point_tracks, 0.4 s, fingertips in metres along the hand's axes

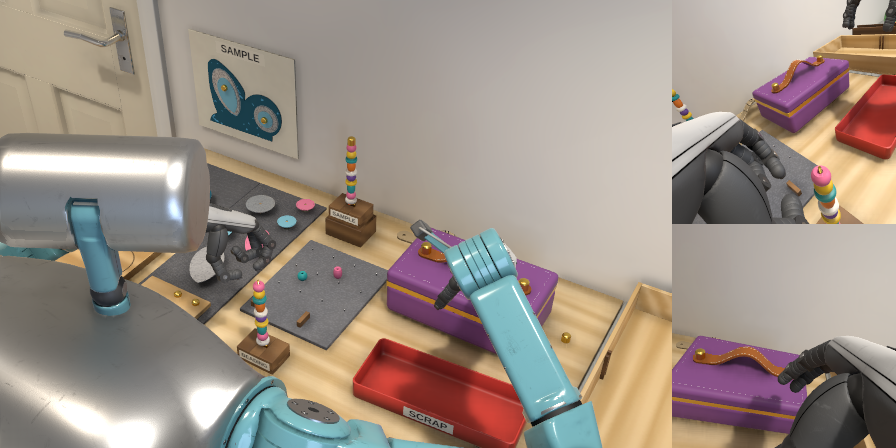R 185 90 1222, -29 49 82, 76 -40 51, 81, tips 15 -1 125, 24 94 126, 6 97 125. L -136 82 1327, 25 93 28, -81 36 -45, 10, tips 18 -29 106, 18 -65 108, 6 -44 74. Base. Camera 1026, 0 -79 -61
0: (502.1, 246.5, 1.124)
1: (439.8, 301.7, 1.196)
2: (488.1, 271.1, 1.248)
3 thumb: (0.015, -0.001, 0.125)
4 index: (0.024, 0.094, 0.126)
5 middle: (0.006, 0.097, 0.125)
10: (225.4, 203.6, 1.293)
11: (239.4, 279.4, 1.320)
12: (256.1, 271.8, 1.334)
13 thumb: (0.018, -0.029, 0.106)
14 index: (0.018, -0.065, 0.108)
15 middle: (0.006, -0.044, 0.074)
base: (0.000, 0.000, 0.000)

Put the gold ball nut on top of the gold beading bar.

0: (533.3, 246.9, 1.168)
1: (486.6, 304.3, 1.243)
2: (515.3, 282.3, 1.279)
3 thumb: (0.015, 0.017, 0.125)
4 index: (0.024, 0.077, 0.125)
5 middle: (0.006, 0.078, 0.125)
10: (189.8, 171.8, 1.320)
11: (213.9, 244.0, 1.350)
12: (227.5, 234.7, 1.368)
13 thumb: (0.018, -0.029, 0.107)
14 index: (0.018, -0.065, 0.107)
